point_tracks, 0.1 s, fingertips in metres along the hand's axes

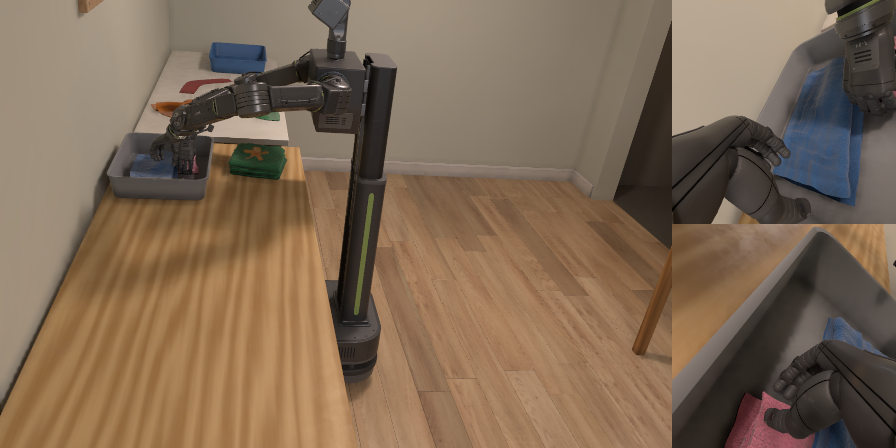R -535 -200 2338, -9 72 69, -4 68 -73, 18, tips 12 25 104, 17 54 105, 3 55 105, -10 56 103, -23 57 92. L -564 -214 2125, -13 87 47, 83 36 -43, 44, tips 13 -11 104, 18 -68 105, 3 -68 105, -11 -68 102, -24 -70 92. Base. Camera 964, 10 -89 -46
0: (187.2, 142.1, 2.256)
1: (190.5, 165.4, 2.352)
2: (188.4, 171.8, 2.325)
3 thumb: (0.012, 0.025, 0.104)
4 index: (0.017, 0.054, 0.105)
5 middle: (0.003, 0.055, 0.105)
6 ring: (-0.010, 0.056, 0.103)
7 little: (-0.023, 0.057, 0.092)
10: (166.4, 125.1, 2.068)
11: (173.3, 162.0, 2.111)
12: (159.5, 156.0, 2.139)
13 thumb: (0.013, -0.011, 0.104)
14 index: (0.018, -0.068, 0.105)
15 middle: (0.003, -0.068, 0.105)
16 ring: (-0.011, -0.068, 0.102)
17 little: (-0.024, -0.070, 0.092)
base: (0.000, 0.000, 0.000)

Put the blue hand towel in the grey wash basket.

0: (187.3, 142.3, 2.258)
1: (190.7, 165.4, 2.354)
2: (188.5, 172.0, 2.326)
3 thumb: (0.013, 0.024, 0.105)
7 little: (-0.023, 0.056, 0.092)
10: (166.4, 125.1, 2.068)
11: (173.3, 162.1, 2.111)
12: (159.5, 156.0, 2.139)
15 middle: (0.003, -0.067, 0.105)
